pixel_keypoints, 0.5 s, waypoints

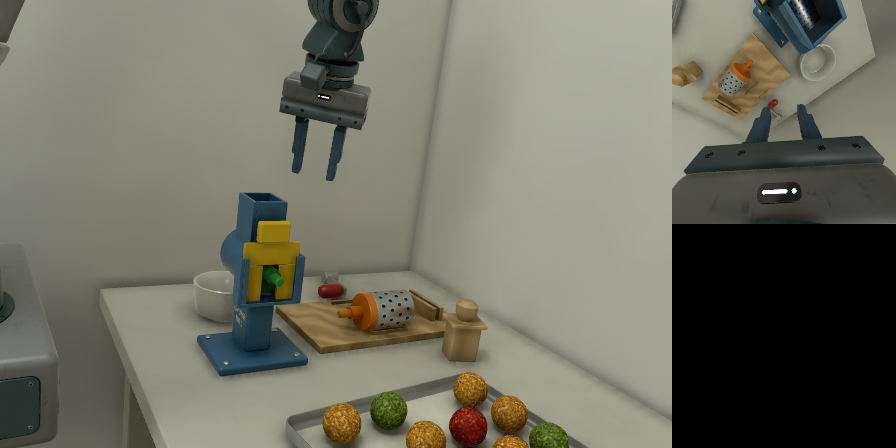R -30 -79 867, -17 88 44, -97 -23 8, 38. Camera 374, 12 -96 -24

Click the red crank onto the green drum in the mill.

R500390661508501647483480675
